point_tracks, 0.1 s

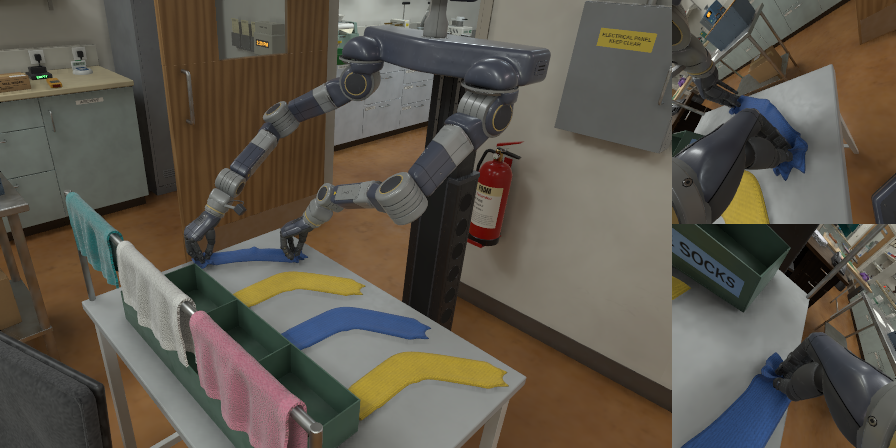R -389 101 1454, -3 89 46, -77 27 -57, 0, tips 15 35 125, 20 50 126, 3 49 125, -13 47 121, -27 49 110. L -123 86 1502, -4 89 46, 95 17 -25, 0, tips 13 -41 126, 17 -54 126, 4 -51 127, -12 -47 122, -28 -49 109. Base. Camera 794, 4 -89 -46
0: (198.0, 221.0, 1.399)
1: (205.1, 256.4, 1.460)
2: (198.7, 258.5, 1.449)
3: (0.015, 0.035, 0.125)
4: (0.020, 0.050, 0.126)
5: (0.003, 0.049, 0.125)
6: (-0.013, 0.047, 0.121)
7: (-0.027, 0.049, 0.110)
10: (294.5, 215.9, 1.447)
11: (297.5, 252.1, 1.500)
12: (291.3, 250.8, 1.505)
13: (0.013, -0.041, 0.126)
14: (0.017, -0.054, 0.126)
15: (0.004, -0.051, 0.127)
16: (-0.012, -0.047, 0.122)
17: (-0.028, -0.049, 0.109)
base: (0.000, 0.000, 0.000)

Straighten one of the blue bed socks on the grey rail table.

0: (198.1, 218.5, 1.398)
1: (205.2, 254.0, 1.459)
2: (198.7, 256.2, 1.448)
3: (0.017, 0.061, 0.115)
4: (0.019, 0.036, 0.119)
5: (0.004, 0.043, 0.123)
7: (-0.027, 0.049, 0.109)
10: (293.1, 213.7, 1.447)
11: (296.2, 249.9, 1.499)
12: (290.0, 248.7, 1.504)
13: (0.018, -0.069, 0.115)
14: (0.019, -0.037, 0.120)
15: (0.005, -0.041, 0.122)
16: (-0.012, -0.048, 0.122)
